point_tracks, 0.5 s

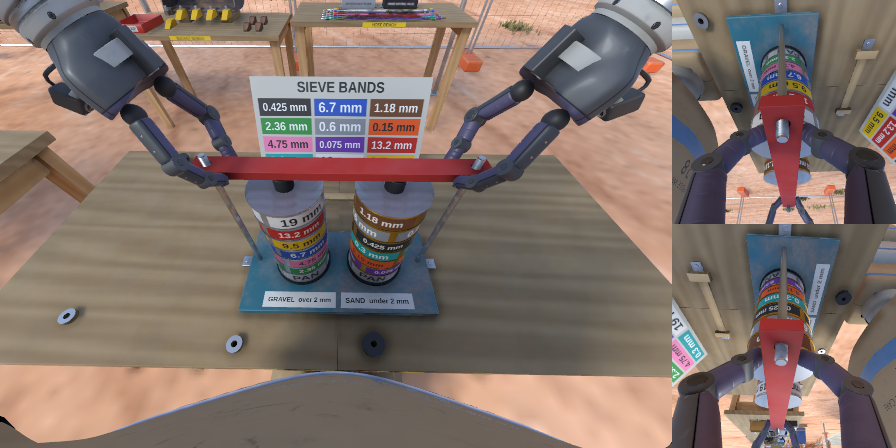R 155 -68 280, -44 54 72, -1 80 -60, 26, tips 0 -25 145, 0 17 146. L -144 -75 285, 44 54 71, 2 -80 60, 26, tips 0 22 146, 0 -21 146. Base. Camera 453, 0 -59 -80
0: (575.9, 69.7, 0.194)
1: (453.5, 157.0, 0.294)
2: (465.4, 180.8, 0.266)
3: (0.000, -0.025, 0.145)
4: (0.000, 0.017, 0.146)
10: (113.7, 65.6, 0.200)
11: (227.1, 153.3, 0.299)
12: (215.5, 176.3, 0.272)
13: (0.000, 0.022, 0.146)
14: (0.000, -0.021, 0.146)
base: (0.000, 0.000, 0.000)

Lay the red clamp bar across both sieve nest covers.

0: (573.3, 73.2, 0.196)
1: (454.5, 162.2, 0.292)
2: (462.4, 178.2, 0.273)
3: (0.000, -0.003, 0.137)
4: (0.000, -0.011, 0.132)
10: (117.7, 70.8, 0.203)
11: (233.4, 145.7, 0.316)
12: (210.8, 191.9, 0.262)
13: (0.000, 0.055, 0.151)
14: (0.000, -0.049, 0.151)
